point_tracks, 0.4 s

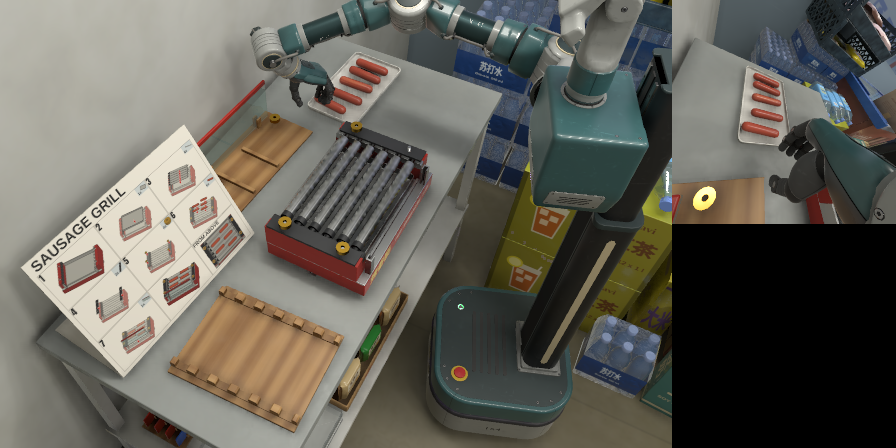R -66 -313 1625, -1 62 78, 86 -39 32, 38, tips 15 21 124, 21 73 125, 4 73 125, -12 74 122, -28 75 109. Base. Camera 1196, 1 -61 -79
0: (307.0, 58.0, 1.531)
1: (298.1, 101.4, 1.616)
2: (318.4, 93.8, 1.634)
3: (0.015, 0.021, 0.124)
4: (0.021, 0.073, 0.125)
5: (0.004, 0.073, 0.125)
6: (-0.012, 0.074, 0.122)
7: (-0.028, 0.075, 0.109)
base: (0.000, 0.000, 0.000)

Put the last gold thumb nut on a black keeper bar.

0: (283.3, 65.1, 1.553)
1: (282.4, 110.4, 1.632)
2: (289.1, 95.7, 1.665)
3: (0.015, 0.020, 0.124)
5: (0.004, 0.073, 0.124)
